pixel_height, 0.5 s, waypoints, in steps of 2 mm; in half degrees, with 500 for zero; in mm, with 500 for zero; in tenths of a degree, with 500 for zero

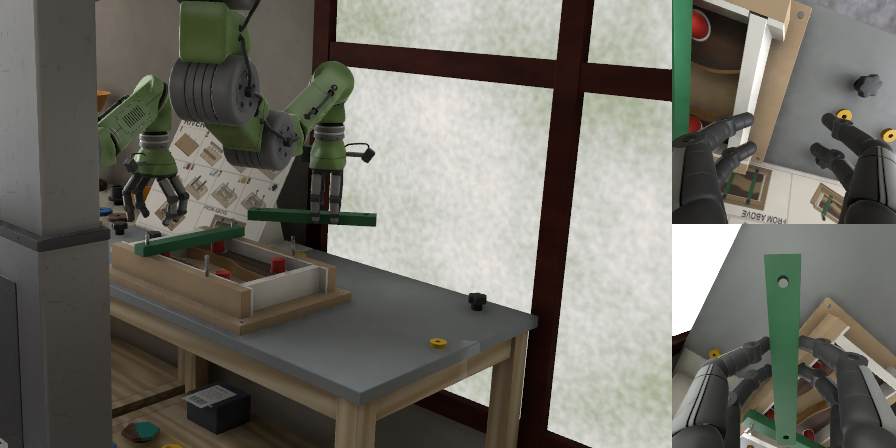R -2 406 1704, 1 100 1, -8 1 -100, 25, tips 18 -20 146, 18 21 146, -18 21 146, -18 -20 146. L -363 457 1823, 1 100 -1, -89 1 45, 74, tips 18 50 147, 18 -40 142, -18 -40 142, -18 39 142. Base. Camera 1333, 1 24 97, 100 -4 0

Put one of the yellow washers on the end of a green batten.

R278220463499419500485t500509497i500487496m500487496r500512496 L124225418500475501467t500479484i500514489m500513489r500487489 B499500500
